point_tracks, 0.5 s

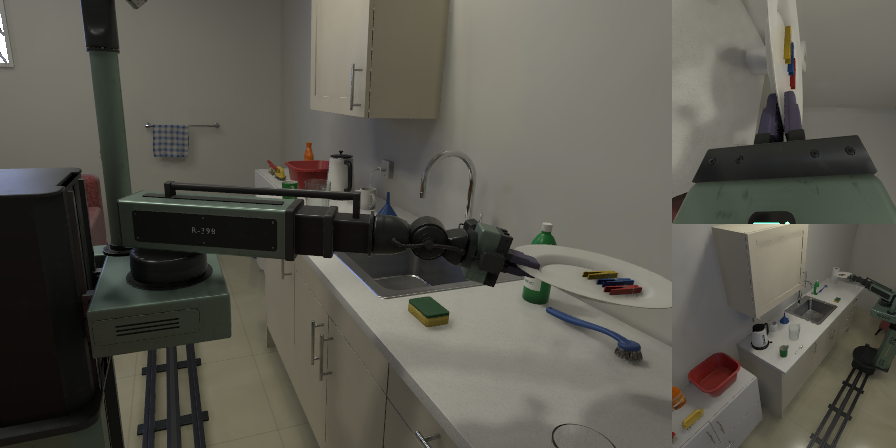R 340 75 792, 96 27 -5, 24 -92 -30, 6. Base. Camera 1441, 3 -96 -28
0: (461.1, 246.5, 0.798)
1: (524.5, 271.7, 0.796)
2: (530.1, 258.5, 0.788)
base: (0.000, 0.000, 0.000)

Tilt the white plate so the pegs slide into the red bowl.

0: (464.8, 214.8, 0.782)
1: (530.3, 238.9, 0.778)
2: (534.7, 228.3, 0.772)
